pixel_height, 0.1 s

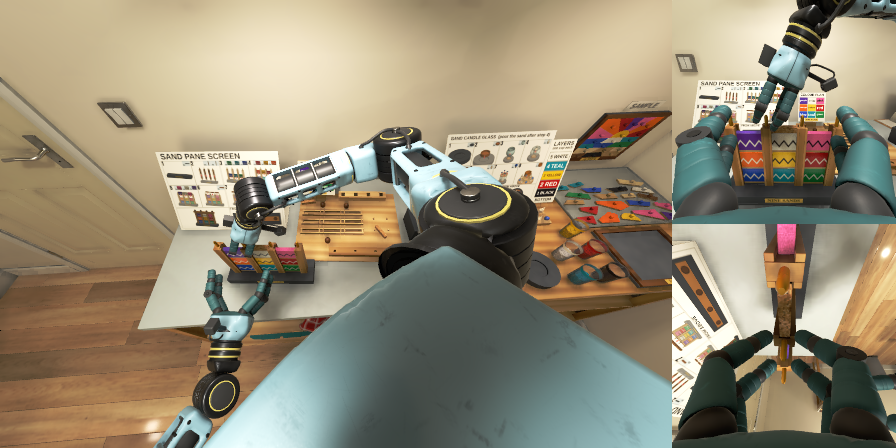R -257 542 309, -42 91 6, 0 6 -100, 22, tips 18 -19 131, 19 19 131, -19 16 130, -19 -16 130. L -223 511 197, 1 -9 100, 100 0 -1, 110, tips 19 63 131, 19 -63 131, -19 -63 131, -19 63 131. Base. Head -49 55. Camera 759, 0 82 57, 100 0 0

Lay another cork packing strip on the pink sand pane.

R242242217500500500501t500500500i500500500m500503501r500497500 L241277249500500500499i500500500m500500499r500500500 B500500500
